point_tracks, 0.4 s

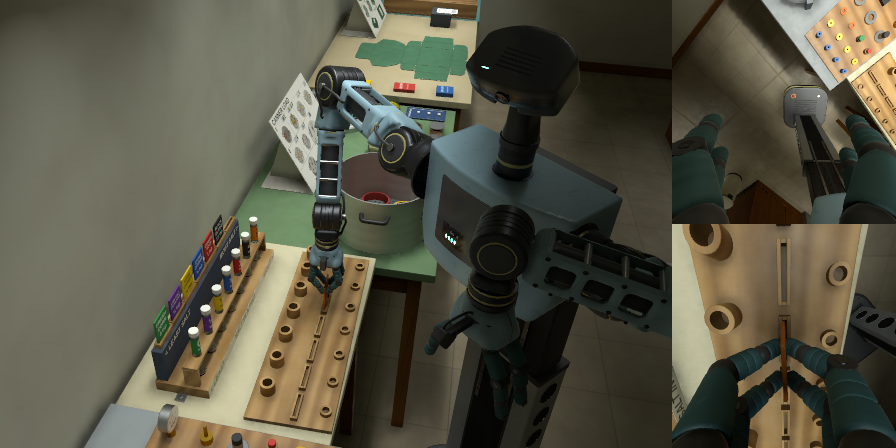R -26 158 1654, -2 81 59, 98 13 -13, 0, tips 19 -7 129, 19 6 131, -19 8 130, -19 -5 131. L 187 199 860, -2 81 59, -59 -48 64, 112, tips 19 66 131, 19 -66 131, -19 -66 131, -19 66 131. Base. Camera 1189, 2 -81 -59
0: (325.7, 247.7, 1.583)
1: (321.3, 283.2, 1.655)
2: (328.8, 284.3, 1.653)
3: (0.019, -0.007, 0.129)
4: (0.019, 0.006, 0.131)
5: (-0.019, 0.008, 0.130)
6: (-0.019, -0.005, 0.131)
10: (487.3, 304.9, 0.789)
11: (439.2, 340.3, 0.902)
12: (510.6, 402.0, 0.818)
13: (0.019, 0.066, 0.131)
14: (0.019, -0.066, 0.131)
15: (-0.019, -0.066, 0.131)
16: (-0.019, 0.066, 0.131)
base: (0.000, 0.000, 0.000)

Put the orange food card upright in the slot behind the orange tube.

0: (313.2, 214.5, 1.552)
1: (309.1, 252.1, 1.624)
2: (316.8, 253.2, 1.621)
3: (0.019, 0.025, 0.105)
4: (0.019, -0.039, 0.085)
5: (-0.019, -0.037, 0.086)
6: (-0.019, 0.039, 0.083)
10: (487.9, 304.8, 0.789)
11: (439.8, 340.2, 0.902)
12: (511.3, 401.9, 0.817)
